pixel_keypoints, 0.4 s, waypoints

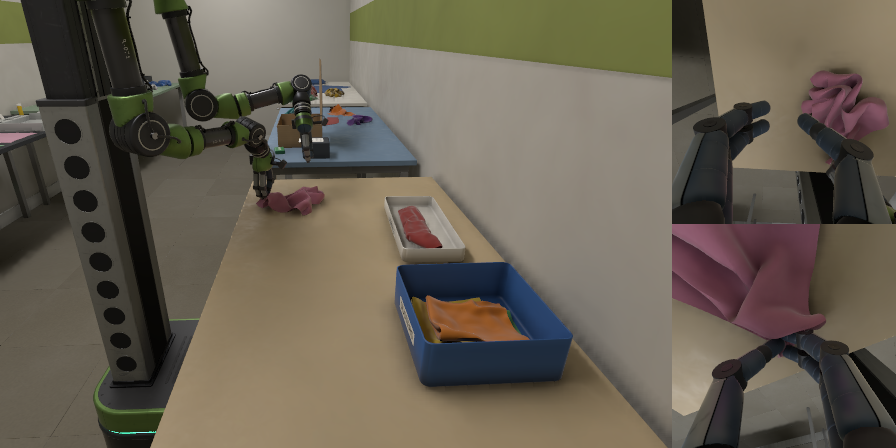R -234 -96 1416, 0 91 40, -32 38 -86, 0, tips 0 -8 145, 12 4 147, -12 4 146. L -100 -242 1520, 9 91 40, 5 40 -91, 30, tips 0 24 146, 12 -23 147, -12 -23 147. Base. Camera 524, 0 -91 -40

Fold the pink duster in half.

R427391489431443490428446490t500528483i500477487m500478488 L467347500471400500471395500t500500500i500500500m500499500 B500500500
